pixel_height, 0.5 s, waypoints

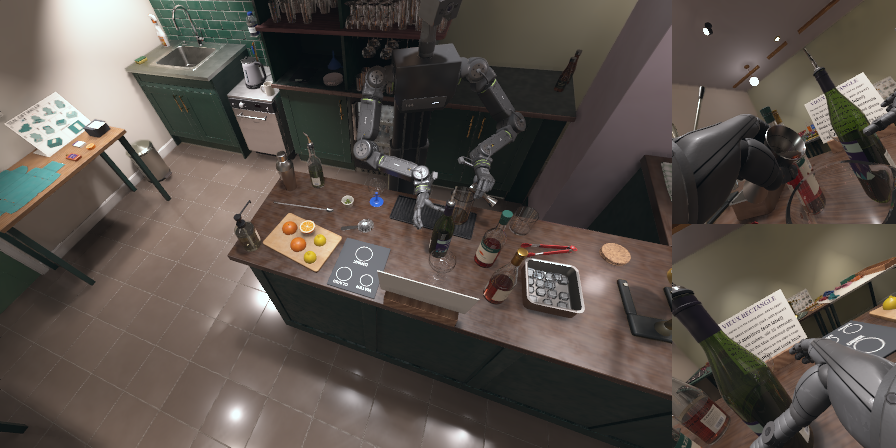R 278 984 763, 53 34 -78, -82 -2 -57, 81, tips 13 -22 96, 18 101 97, 4 102 98, -10 103 95, -24 99 77. L 455 955 842, -28 69 -66, -6 68 73, 5, tips 13 -28 104, 20 -48 105, 5 -43 104, -9 -36 47, -18 -36 43. Base. Camera 1141, -8 79 61, 99 10 0

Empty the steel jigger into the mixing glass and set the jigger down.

R432218157t501499500i500501500m500500499r500500500l500500500 L475196181483500473495t501490497i498508497m500502499r500500500l500500500 B500500500
